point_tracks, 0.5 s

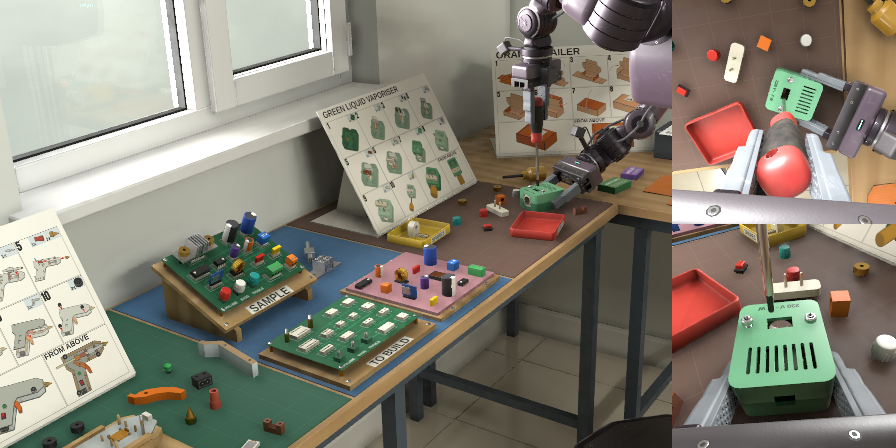R 485 -59 2099, -78 60 -18, -42 -29 86, 66. L 443 -238 2016, 7 93 35, 79 -27 55, 33. Base. Camera 1478, -6 -93 -36
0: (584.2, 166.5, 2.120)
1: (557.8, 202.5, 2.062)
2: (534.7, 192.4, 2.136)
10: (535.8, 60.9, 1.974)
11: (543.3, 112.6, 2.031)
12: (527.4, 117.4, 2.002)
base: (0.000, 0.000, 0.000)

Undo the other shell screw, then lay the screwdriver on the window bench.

0: (584.2, 166.4, 2.120)
1: (556.5, 201.8, 2.066)
2: (536.1, 192.9, 2.131)
10: (533.2, 59.2, 1.990)
11: (542.8, 113.0, 2.025)
12: (523.3, 112.7, 2.040)
